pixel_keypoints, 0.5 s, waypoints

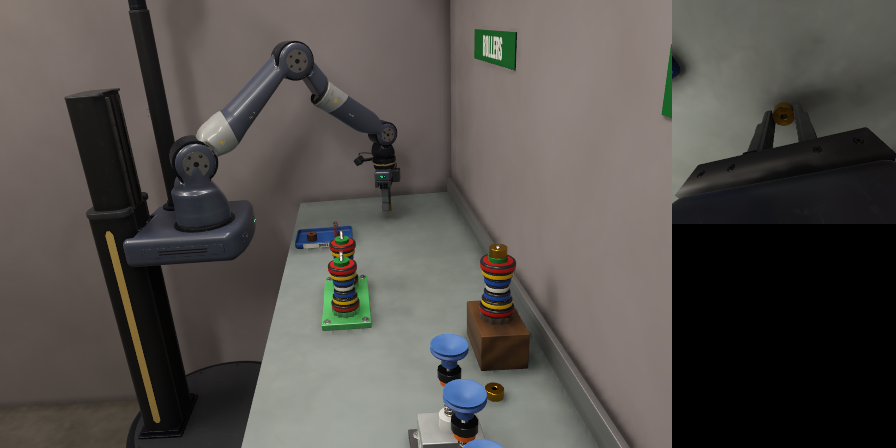R 156 -58 1619, 9 93 36, 21 -37 91, 29. Base. Camera 580, -9 -93 -36

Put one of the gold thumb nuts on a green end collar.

R539410424541474427542467424 B500500500
